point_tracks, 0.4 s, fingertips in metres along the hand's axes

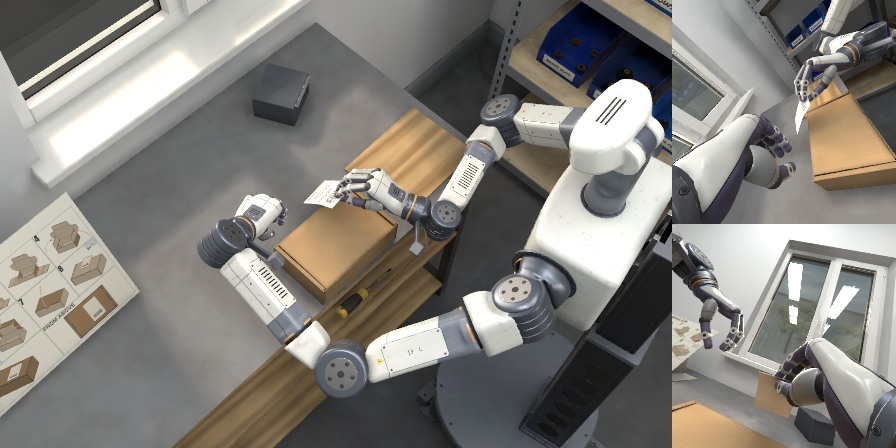R 13 -62 1832, -89 4 46, -35 -70 -62, 0, tips 15 42 123, 21 53 124, 3 54 125, -12 54 121, -27 51 109. L -129 6 1770, 11 27 96, -45 87 -20, 15, tips 15 -32 124, 21 -62 125, 4 -62 126, -13 -63 122, -28 -64 109. Base. Camera 2538, 1 -49 -87
0: (392.0, 191.3, 1.778)
1: (342.6, 197.7, 1.839)
2: (339.4, 191.0, 1.826)
3 thumb: (0.015, 0.042, 0.123)
4 index: (0.021, 0.053, 0.124)
5 middle: (0.003, 0.054, 0.125)
6 ring: (-0.012, 0.054, 0.121)
7 little: (-0.027, 0.051, 0.109)
10: (262.3, 209.0, 1.655)
11: (269.5, 232.9, 1.766)
12: (277.3, 218.4, 1.773)
13 thumb: (0.015, -0.032, 0.124)
14 index: (0.021, -0.062, 0.125)
15 middle: (0.004, -0.062, 0.126)
16 ring: (-0.013, -0.063, 0.122)
17 little: (-0.028, -0.064, 0.109)
base: (0.000, 0.000, 0.000)

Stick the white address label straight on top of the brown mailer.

0: (395.3, 217.3, 1.747)
1: (345.5, 220.4, 1.811)
2: (342.5, 213.6, 1.799)
3 thumb: (0.015, 0.049, 0.121)
4 index: (0.021, 0.048, 0.123)
5 middle: (0.004, 0.051, 0.124)
10: (262.3, 209.2, 1.655)
11: (269.5, 233.0, 1.766)
12: (277.2, 218.6, 1.773)
14 index: (0.021, -0.062, 0.126)
17 little: (-0.028, -0.065, 0.109)
